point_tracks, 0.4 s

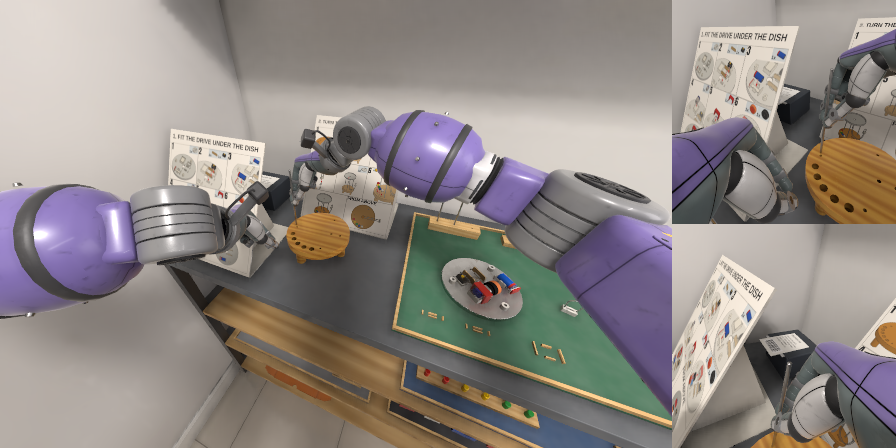R -94 -58 516, -41 79 46, -40 -61 69, 0, tips 15 41 124, 16 55 125, 6 45 65, -10 42 58. L -129 34 448, 42 50 76, 55 53 -65, 0, tips 15 -38 124, 16 -55 125, 6 -43 74, -10 -40 66. Base. Head 0 39. Camera 426, 0 -78 -63
0: (312.9, 148.6, 0.461)
1: (295.2, 200.0, 0.509)
2: (292.8, 195.4, 0.523)
3: (0.015, 0.041, 0.124)
4: (0.016, 0.055, 0.125)
5: (0.006, 0.045, 0.065)
6: (-0.010, 0.042, 0.058)
10: (222.3, 206.6, 0.356)
11: (272.1, 243.0, 0.441)
12: (268.4, 237.2, 0.454)
13: (0.015, -0.038, 0.124)
14: (0.016, -0.055, 0.125)
15: (0.006, -0.043, 0.074)
16: (-0.010, -0.040, 0.066)
base: (0.000, 0.000, 0.000)
head: (-0.001, 0.681)

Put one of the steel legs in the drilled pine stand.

0: (312.5, 151.2, 0.467)
1: (295.6, 202.3, 0.514)
2: (293.2, 197.8, 0.527)
3: (0.016, 0.048, 0.122)
4: (0.017, 0.047, 0.123)
5: (0.006, 0.044, 0.065)
10: (222.3, 206.6, 0.357)
11: (272.0, 243.0, 0.441)
12: (268.4, 237.2, 0.454)
14: (0.016, -0.056, 0.125)
15: (0.006, -0.044, 0.074)
head: (0.001, 0.681)
